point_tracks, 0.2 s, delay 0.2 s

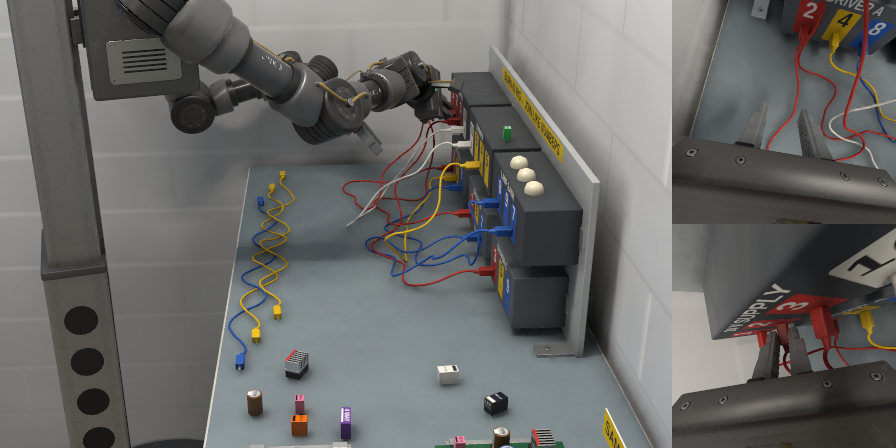R 243 -250 2081, 51 27 82, 3 95 -33, 13. L 91 -179 2154, 64 70 32, 1 41 -91, 37. Base. Camera 813, -2 -91 -41
0: (421.5, 88.8, 1.983)
1: (445.0, 102.9, 2.086)
2: (446.0, 116.4, 2.076)
10: (341.5, 105.4, 2.115)
11: (375.6, 148.6, 2.128)
12: (374.5, 140.3, 2.180)
base: (0.000, 0.000, 0.000)

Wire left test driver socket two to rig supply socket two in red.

0: (421.3, 89.4, 1.984)
1: (444.8, 98.0, 2.090)
2: (446.5, 121.5, 2.072)
10: (342.3, 105.7, 2.116)
11: (376.3, 149.0, 2.128)
12: (375.1, 140.6, 2.180)
base: (0.000, 0.000, -0.001)
